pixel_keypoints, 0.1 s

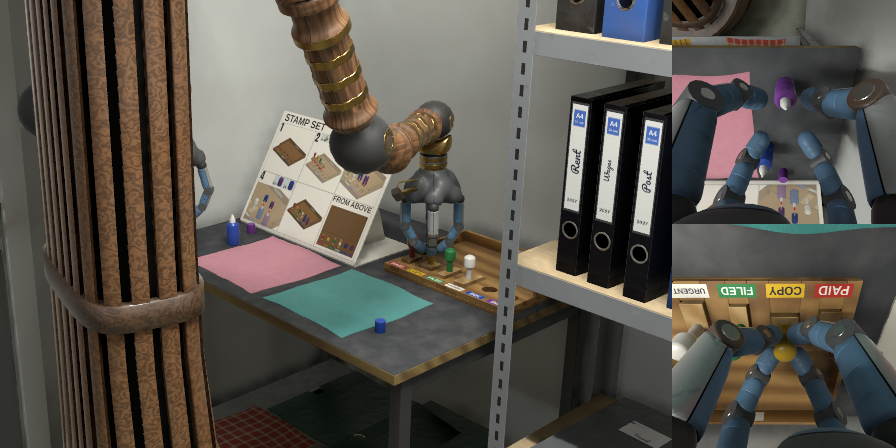R 208 47 2188, 1 94 34, 5 -34 94, 17, tips 0 -16 179, 18 0 178, 0 20 179, -19 0 179. L -361 -31 2295, -1 94 33, -100 -2 4, 53, tips 0 37 179, 36 0 179, 0 -36 179, -36 0 179. Base. Camera 841, 1 -94 -33

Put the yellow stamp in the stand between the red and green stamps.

R595453500594534503593528497t500511494i486500492m499483491r516500491 L340412502328487502356488502t500496500i497500500m500503500r502500500 B500500500
